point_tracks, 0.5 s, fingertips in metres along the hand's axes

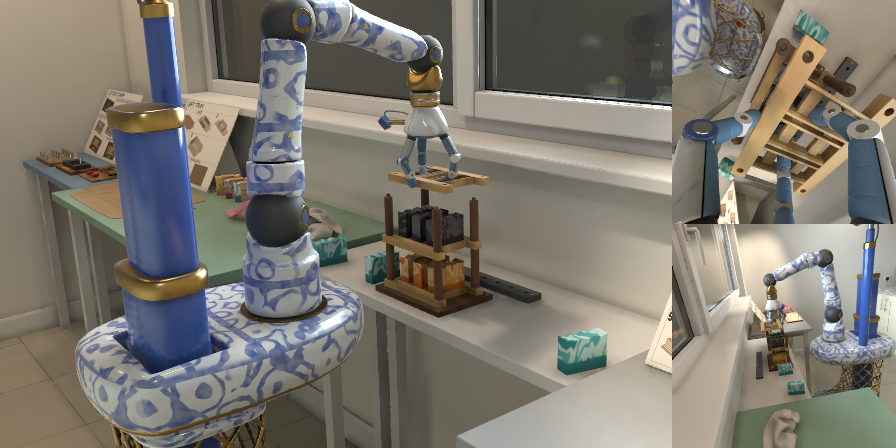R 188 -94 1648, 6 96 27, 83 -20 53, 62, tips 0 -37 145, 34 20 146, -36 20 146. Base. Camera 627, -5 -96 -27
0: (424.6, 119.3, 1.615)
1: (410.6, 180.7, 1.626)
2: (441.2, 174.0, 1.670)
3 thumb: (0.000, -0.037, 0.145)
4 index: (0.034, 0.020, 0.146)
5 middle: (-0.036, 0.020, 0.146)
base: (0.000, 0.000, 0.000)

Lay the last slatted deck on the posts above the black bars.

0: (418.7, 126.0, 1.607)
1: (408.3, 187.1, 1.624)
2: (433.6, 180.8, 1.659)
3 thumb: (0.000, -0.019, 0.140)
4 index: (0.001, 0.006, 0.133)
5 middle: (-0.003, 0.007, 0.134)
